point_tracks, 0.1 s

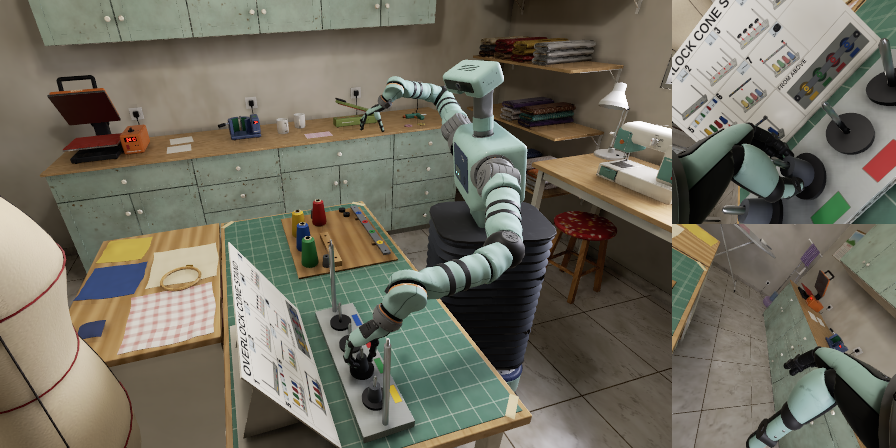R 160 -422 1720, 4 87 49, -89 -18 41, 81, tips 13 -10 103, 18 89 104, 3 90 105. L 58 304 869, 4 88 48, 95 -18 24, 22, tips 13 -21 105, 20 -57 106, 5 -54 105. Base. Camera 1607, -4 -88 -48
0: (371.1, 100.1, 1.662)
1: (381.8, 128.8, 1.699)
2: (360.7, 126.9, 1.741)
3: (0.013, -0.010, 0.103)
4: (0.018, 0.089, 0.104)
5: (0.003, 0.090, 0.105)
10: (360.4, 317.9, 0.812)
11: (369.8, 356.0, 0.874)
12: (352.1, 361.0, 0.864)
13: (0.013, -0.021, 0.105)
14: (0.020, -0.057, 0.106)
15: (0.005, -0.054, 0.105)
base: (0.000, 0.000, 0.000)

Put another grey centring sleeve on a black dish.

10: (360.3, 317.9, 0.812)
11: (370.9, 355.6, 0.875)
12: (350.8, 361.3, 0.864)
13: (0.013, -0.018, 0.105)
14: (0.020, -0.061, 0.106)
15: (0.005, -0.060, 0.105)
